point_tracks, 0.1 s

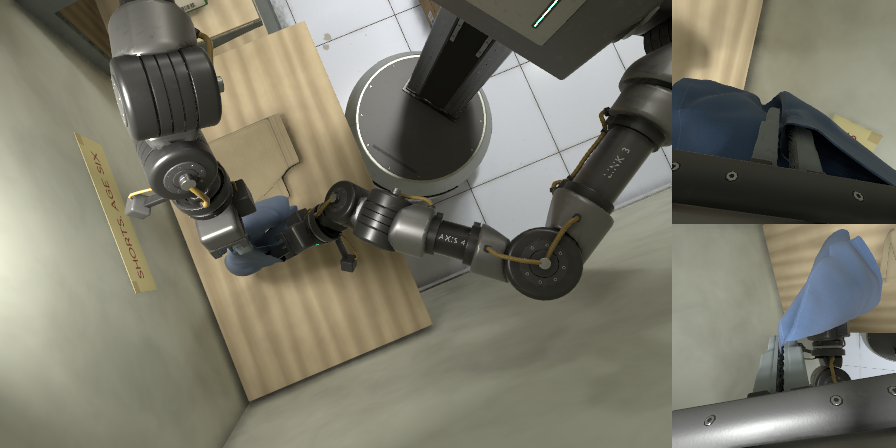R -132 26 699, 18 48 86, -34 -79 51, 3. L -120 62 945, -71 44 55, -51 23 -83, 11. Base. Camera 1226, 0 -7 -100
0: (207.5, 197.0, 0.596)
1: (243.2, 248.3, 0.693)
2: (239.3, 234.9, 0.705)
10: (315.4, 228.1, 0.879)
11: (267.1, 257.7, 0.932)
12: (277.1, 252.9, 0.958)
base: (0.000, 0.000, 0.000)

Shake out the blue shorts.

0: (206.8, 195.8, 0.592)
1: (242.6, 248.4, 0.688)
2: (238.4, 234.2, 0.701)
10: (317.2, 227.7, 0.886)
11: (270.4, 256.6, 0.943)
12: (278.6, 252.8, 0.964)
